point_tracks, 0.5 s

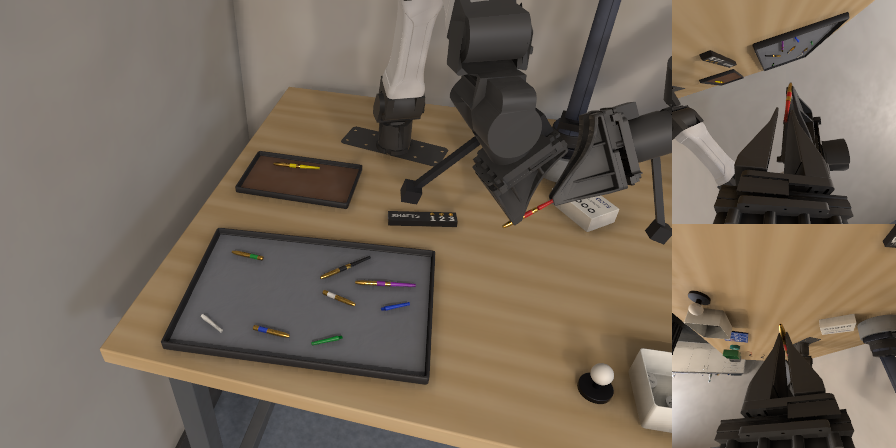R 232 -11 752, 59 62 52, -19 -52 83, 5. L 294 -34 753, -94 29 16, -11 17 -98, 16. Camera 1398, 0 -77 -64
0: (469.2, 151.9, 0.690)
1: (516.5, 219.5, 0.741)
2: (507.9, 209.6, 0.763)
10: (654.1, 169.2, 0.734)
11: (563.1, 198.6, 0.735)
12: (555.8, 195.0, 0.770)

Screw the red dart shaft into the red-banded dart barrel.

0: (468.9, 152.1, 0.690)
1: (515.6, 218.9, 0.743)
2: (508.4, 210.6, 0.761)
10: (639.0, 155.4, 0.757)
11: (566.0, 205.5, 0.745)
12: (550.9, 183.3, 0.758)
